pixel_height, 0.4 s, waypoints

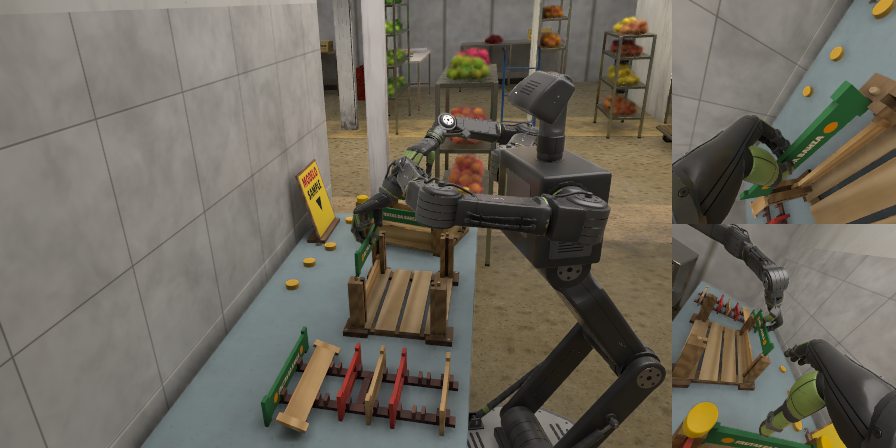R 233 528 1615, -28 91 -30, -63 -41 -66, 96, tips 15 -12 123, 21 106 124, 4 106 125, -13 107 122, -28 104 102. L 45 609 1324, -10 92 -37, 96 -1 -27, 4, tips 14 -37 124, 23 -56 126, 6 -55 126, -10 -43 56, -22 -42 51. Base. Camera 804, -3 39 92, 100 7 0

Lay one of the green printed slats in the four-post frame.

R417176276 L366242189504502499496t501485495i499507497m500507497r500500500l501501501 B500500500
